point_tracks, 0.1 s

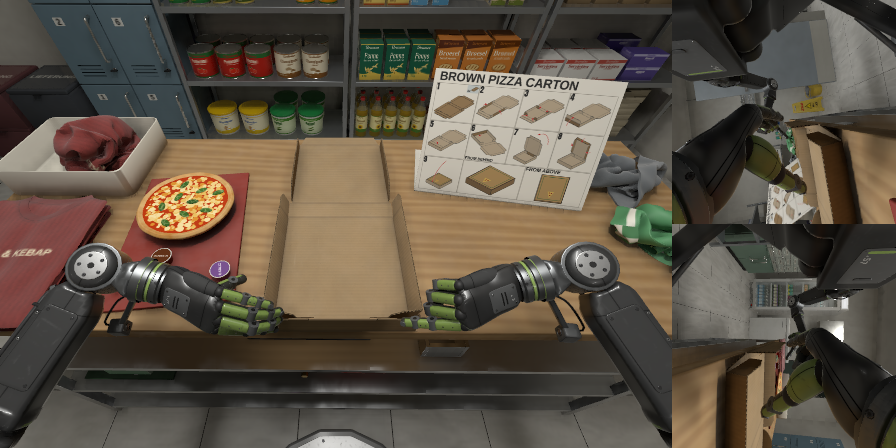R 150 129 517, -66 7 75, -67 39 -63, 72, tips 15 -12 123, 16 106 124, 6 44 74, -10 40 67, -21 39 59. L -134 128 516, 72 0 70, -61 -48 63, 96, tips 15 12 123, 21 -106 124, 4 -106 125, -12 -107 122, -28 -105 102. Base. Head 0 49. Camera 577, 0 -66 -75
0: (501.4, 310.8, 0.427)
1: (437.7, 286.1, 0.546)
2: (410.6, 316.3, 0.488)
3: (0.015, -0.012, 0.123)
4: (0.016, 0.106, 0.124)
5: (0.006, 0.044, 0.074)
6: (-0.010, 0.040, 0.067)
7: (-0.021, 0.039, 0.059)
10: (177.2, 314.6, 0.432)
11: (239.9, 279.0, 0.552)
12: (271.1, 323.8, 0.479)
13: (0.015, 0.012, 0.123)
14: (0.021, -0.106, 0.124)
15: (0.004, -0.106, 0.125)
16: (-0.012, -0.107, 0.122)
17: (-0.028, -0.105, 0.102)
base: (0.000, 0.000, 0.000)
head: (-0.002, 0.850)

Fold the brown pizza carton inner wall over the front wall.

0: (507.2, 317.1, 0.430)
1: (437.8, 286.7, 0.543)
2: (415.3, 323.6, 0.484)
5: (0.006, 0.044, 0.075)
7: (-0.021, 0.040, 0.059)
10: (173.2, 316.7, 0.432)
11: (239.0, 280.3, 0.550)
12: (267.3, 328.6, 0.476)
13: (0.015, 0.013, 0.123)
15: (0.004, -0.106, 0.126)
head: (0.001, 0.848)
